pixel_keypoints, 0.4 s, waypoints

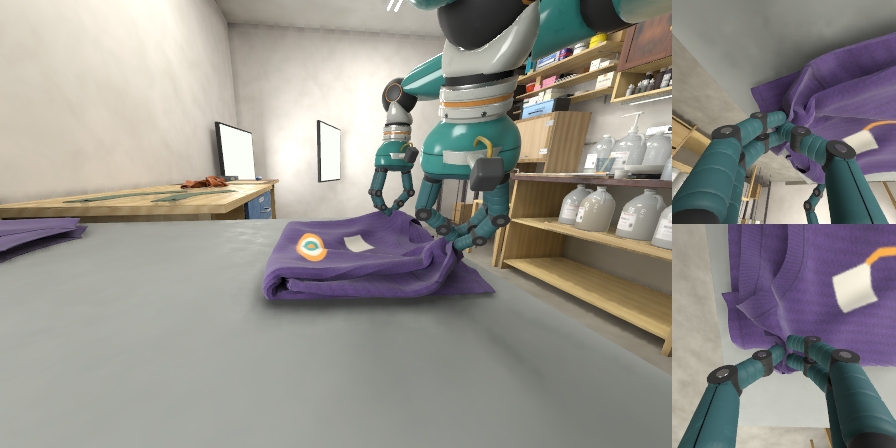R 126 -34 518, -2 97 23, -97 3 -24, 0, tips 0 -8 142, 12 10 144, -12 9 144. L 157 15 296, 18 82 55, -94 -3 34, 0, tips 0 2 141, 12 -6 144, -12 -4 144. Base. Head -46 14. Camera 161, 0 -97 -24

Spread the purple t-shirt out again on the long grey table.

R546379487546462487538462489t500524484i500479490m500480490 L611342491589493472606492481t500479486i500519490m500520489 B500500500
